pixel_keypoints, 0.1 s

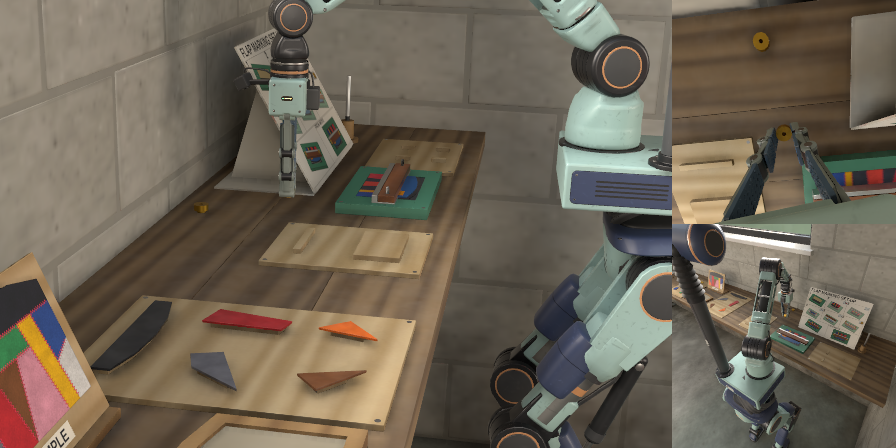R -82 -72 1808, -3 96 29, 3 -29 96, 25. Base. Camera 525, 2 -96 -30

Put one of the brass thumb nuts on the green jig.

R460316499461422505458417492 B500500500
